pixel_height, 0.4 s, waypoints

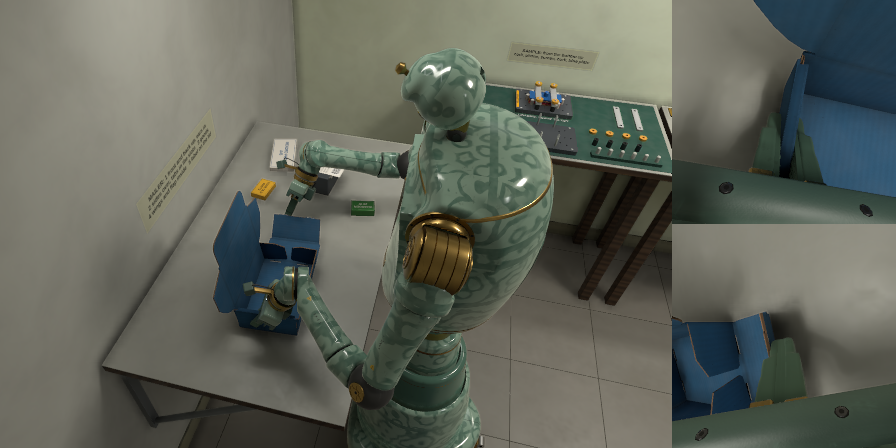R -141 1081 1103, -41 83 -39, 15 48 86, 0. L -198 1104 744, -54 84 9, 17 0 99, 8. Base. Camera 1145, 0 71 70, 100 -1 0

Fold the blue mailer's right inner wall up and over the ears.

R285227037499500500501 L255321033499500498492 B500500500
